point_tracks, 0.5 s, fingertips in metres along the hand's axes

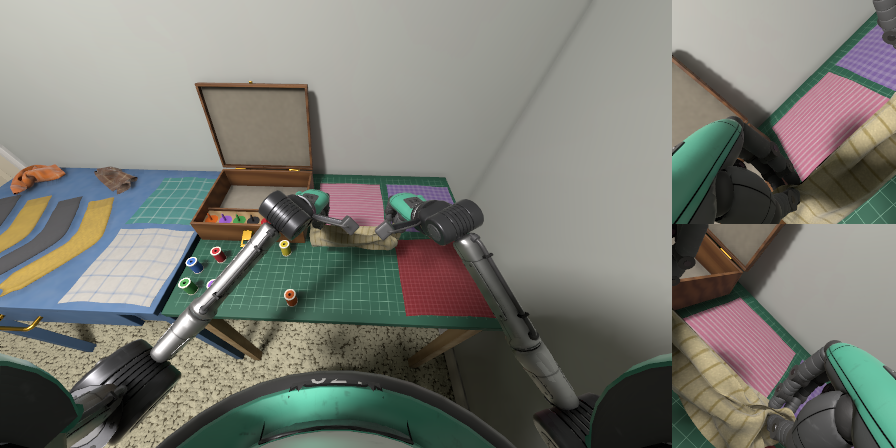R 142 3 565, -2 48 88, -20 -86 47, 4, tips 15 37 123, 21 53 125, 4 58 125, -13 51 122, -27 53 109. L -38 -4 571, 2 49 87, -23 85 -48, 0, tips 15 -39 123, 22 -53 125, 4 -55 125, -12 -49 121, -27 -51 109. Base. Head 0 48. Camera 612, 0 -65 -76
0: (405.6, 196.5, 0.460)
1: (392.8, 228.4, 0.560)
2: (389.9, 220.3, 0.571)
3 thumb: (0.015, 0.037, 0.123)
4 index: (0.021, 0.053, 0.125)
5 middle: (0.004, 0.058, 0.125)
6 ring: (-0.013, 0.051, 0.122)
7 little: (-0.027, 0.053, 0.109)
10: (315.6, 192.9, 0.467)
11: (318.9, 225.0, 0.566)
12: (321.0, 218.2, 0.576)
13 thumb: (0.015, -0.039, 0.123)
14 index: (0.022, -0.053, 0.125)
15 middle: (0.004, -0.055, 0.125)
16 ring: (-0.012, -0.049, 0.121)
17 little: (-0.027, -0.051, 0.109)
base: (0.000, 0.000, 0.000)
head: (0.000, 0.840)

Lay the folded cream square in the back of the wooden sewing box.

0: (408.5, 179.5, 0.448)
1: (393.8, 208.3, 0.557)
2: (391.6, 201.2, 0.564)
3 thumb: (0.016, 0.040, 0.122)
4 index: (0.020, 0.049, 0.124)
7 little: (-0.027, 0.052, 0.109)
10: (314.6, 175.8, 0.455)
11: (318.7, 205.6, 0.564)
12: (320.7, 198.6, 0.571)
13 thumb: (0.015, -0.044, 0.122)
14 index: (0.021, -0.048, 0.124)
15 middle: (0.004, -0.054, 0.124)
